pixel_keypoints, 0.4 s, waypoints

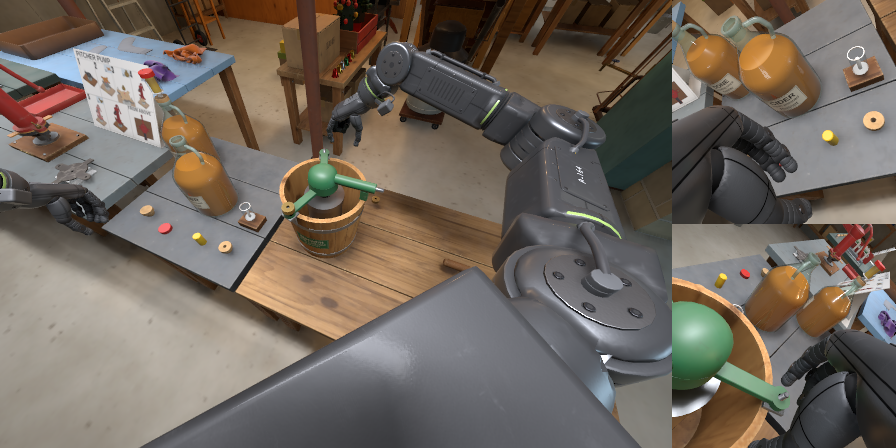R 21 -217 581, -1 57 82, -97 -19 12, 33, tips 13 8 105, 13 71 105, 5 36 63, -8 34 55, -18 33 50. L -491 -1 455, 3 73 68, 1 68 -73, 23, tips 13 -21 105, 18 -56 106, 4 -57 106, -11 -57 103, -23 -59 92. Base. Camera 691, 0 -56 -83

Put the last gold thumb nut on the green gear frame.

R534311659539376629520368639t500499500i500501500m500500500r500500500l500500500 L204419501250509500267488500t500500500m499500500r500499500l500500500 B500500500
